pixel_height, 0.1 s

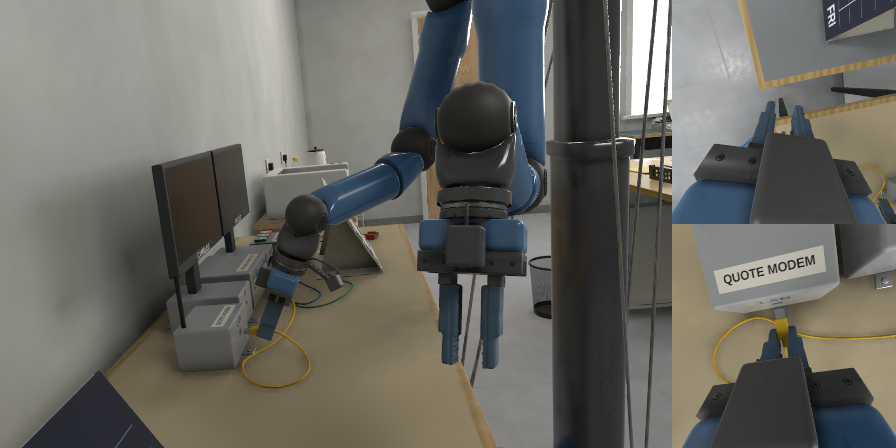R -160 369 916, -42 91 2, 4 0 100, 14. L 105 228 468, -14 94 -31, -92 0 40, 26. Base. Camera 411, -2 20 98, 100 9 0

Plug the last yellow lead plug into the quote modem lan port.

R261329043500499500486 L469351183500500500500 B500500500
